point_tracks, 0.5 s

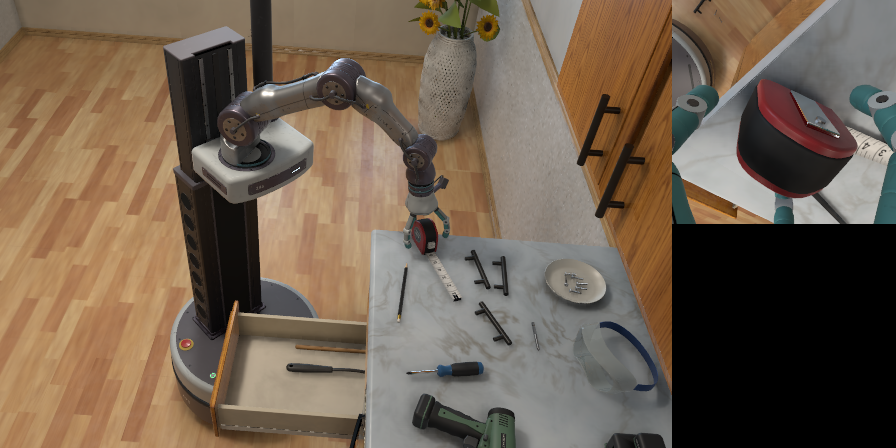R 210 20 1571, 10 77 62, 29 58 -76, 95, tips 0 -54 124, 47 27 123, -47 27 123. Camera 1461, 5 -73 -68
0: (420.3, 191.4, 1.496)
1: (412.3, 217.6, 1.615)
2: (431.0, 245.3, 1.527)
3: (0.000, -0.054, 0.124)
4: (0.047, 0.027, 0.123)
5: (-0.047, 0.027, 0.123)

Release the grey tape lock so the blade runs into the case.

0: (419.9, 193.1, 1.499)
1: (413.8, 221.8, 1.608)
2: (428.7, 243.9, 1.538)
3: (0.000, -0.043, 0.124)
4: (0.037, 0.021, 0.123)
5: (-0.036, 0.021, 0.123)
